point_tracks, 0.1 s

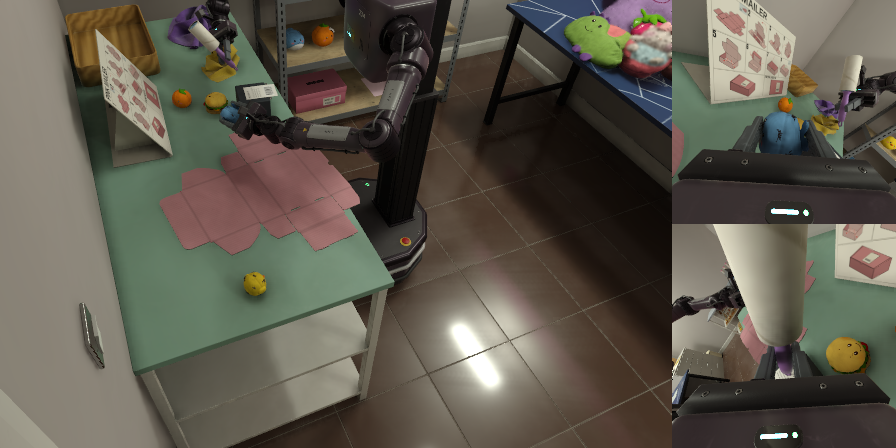R -389 -579 1880, 16 96 -24, -81 27 53, 20. L -343 -357 1727, -76 -36 55, 50 -85 14, 59. Base. Camera 2015, 4 -66 -75
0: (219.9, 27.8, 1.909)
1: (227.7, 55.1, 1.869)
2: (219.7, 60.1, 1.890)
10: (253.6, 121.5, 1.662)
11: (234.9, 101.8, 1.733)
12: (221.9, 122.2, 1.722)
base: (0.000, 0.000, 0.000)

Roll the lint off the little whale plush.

0: (219.9, 28.0, 1.909)
1: (225.7, 56.5, 1.874)
2: (221.7, 59.0, 1.885)
10: (242.9, 121.8, 1.685)
11: (224.0, 110.3, 1.770)
12: (209.9, 126.1, 1.736)
